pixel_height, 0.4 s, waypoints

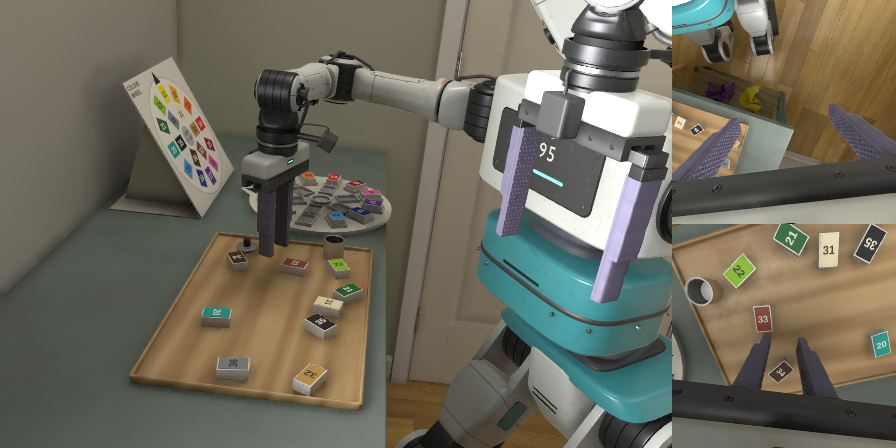R -64 481 958, 1 100 0, -46 1 -89, 37. L 237 266 554, 0 100 0, 41 0 -91, 128. Base. Camera 551, 3 41 91, 100 -8 0

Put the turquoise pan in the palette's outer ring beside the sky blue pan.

R218287063499443502500 L552252285500500500500 B500500500
